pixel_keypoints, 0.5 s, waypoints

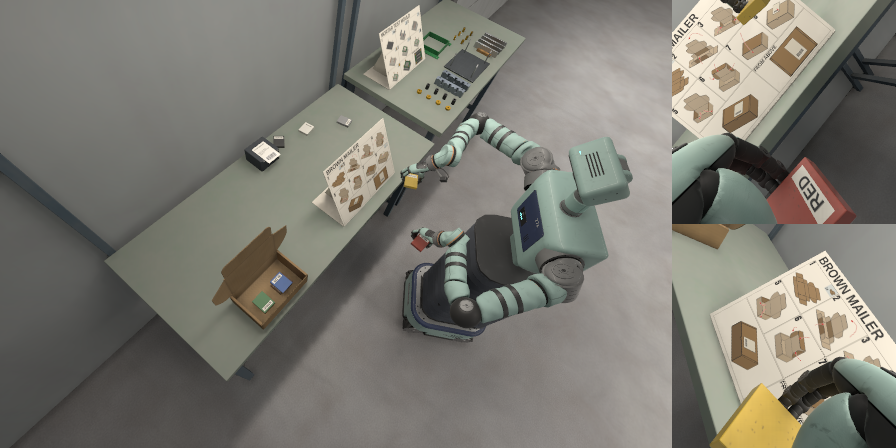R 318 -187 1377, -12 47 87, -98 -21 -2, 50, tips 12 3 105, 17 66 105, 4 67 105. L 357 71 1353, -11 48 87, 71 65 -27, 50, tips 14 -5 105, 18 -68 106, 4 -68 105. Base. Camera 2045, 11 -48 -87

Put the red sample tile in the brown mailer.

R582407501579435500567431501t500514500i501492499m500495499 L594504500589530502578517499t500487499i500508499m500505499 B483554517
